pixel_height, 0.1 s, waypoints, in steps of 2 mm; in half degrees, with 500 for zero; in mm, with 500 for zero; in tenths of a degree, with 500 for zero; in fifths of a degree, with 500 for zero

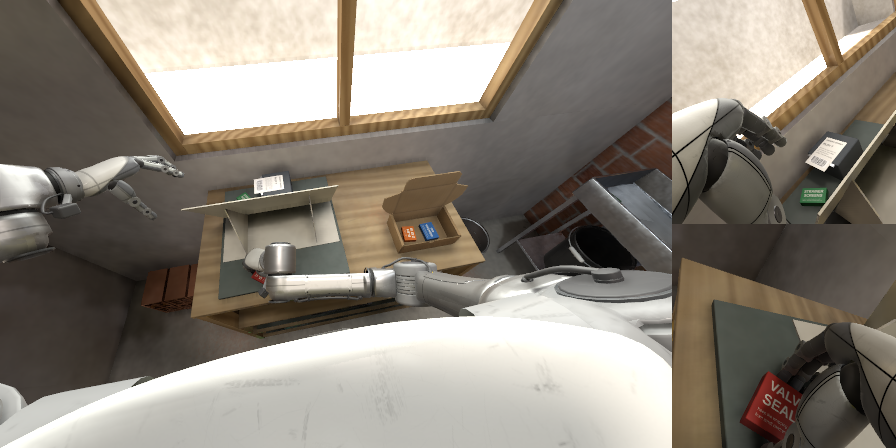R -242 728 256, 0 100 0, -90 0 44, 60, tips 12 12 134, 25 89 135, 7 89 136, -11 89 132. L -414 423 348, 24 95 19, -27 25 -93, 100, tips 9 7 134, 25 -109 136, 6 -109 135, -11 -110 132. Base. Head -11 58. Camera 1537, 0 85 53, 100 0 0

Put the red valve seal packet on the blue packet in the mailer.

R262272404500498500492t501503500i500495500m500495500r500495500 L163193557500500500499t500500500m500499500r500500500 B500500500 E501499
